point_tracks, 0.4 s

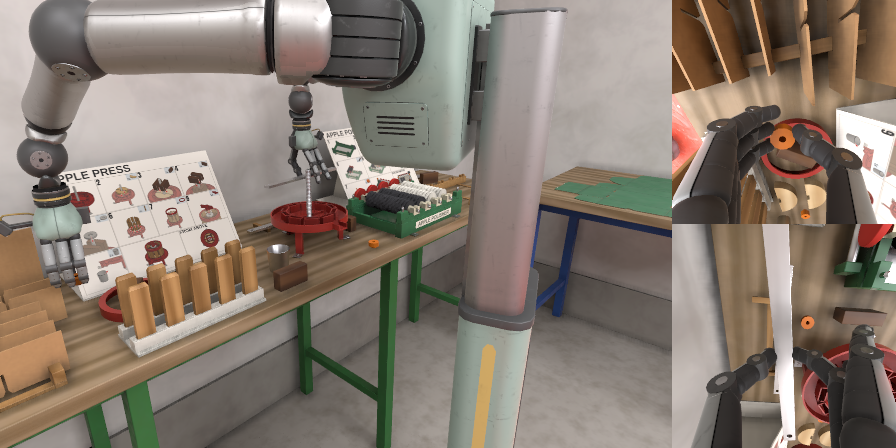R -106 -162 1454, 1 94 35, 81 20 -55, 14, tips 0 -17 144, 23 84 143, 0 15 146, -23 79 145. L -520 100 870, 1 94 33, -50 -28 82, 19, tips 0 18 145, 23 -13 145, 0 -19 147, -23 -17 146. Base. Camera 499, -1 -94 -34
0: (301.2, 136.6, 1.412)
1: (298.7, 172.7, 1.463)
2: (306.7, 174.1, 1.444)
3: (0.000, -0.017, 0.144)
4: (0.023, 0.084, 0.143)
5: (0.000, 0.015, 0.146)
6: (-0.023, 0.079, 0.145)
10: (55.9, 216.0, 0.830)
11: (69.2, 270.4, 0.886)
12: (69.3, 278.0, 0.854)
13: (0.000, 0.018, 0.145)
14: (0.023, -0.013, 0.145)
15: (0.000, -0.019, 0.147)
16: (-0.023, -0.017, 0.146)
base: (0.000, 0.000, 0.000)

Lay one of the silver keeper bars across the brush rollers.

0: (327.2, 132.8, 1.382)
1: (325.8, 170.1, 1.430)
2: (330.9, 170.9, 1.418)
3: (0.000, -0.003, 0.138)
4: (0.023, 0.089, 0.140)
5: (0.000, -0.007, 0.136)
10: (56.0, 215.8, 0.830)
11: (69.3, 271.7, 0.879)
12: (69.3, 276.2, 0.860)
13: (0.000, 0.009, 0.142)
15: (0.000, -0.010, 0.144)
16: (-0.023, -0.009, 0.143)
